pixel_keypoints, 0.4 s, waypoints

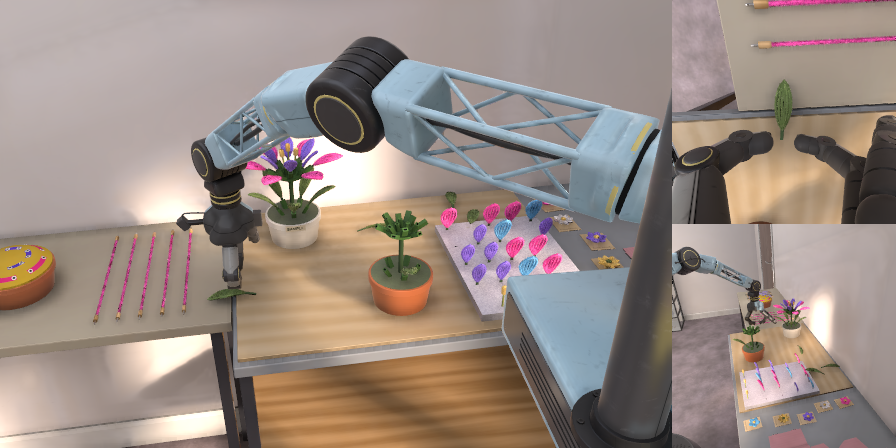R -207 107 1404, 4 85 53, -4 -53 85, 25, tips 0 -25 158, 30 120 161, 0 23 160, -30 123 159. Camera 864, -3 -86 -51

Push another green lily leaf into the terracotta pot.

R395506503401589502403567505t500500500i500505495m500500500r500502498
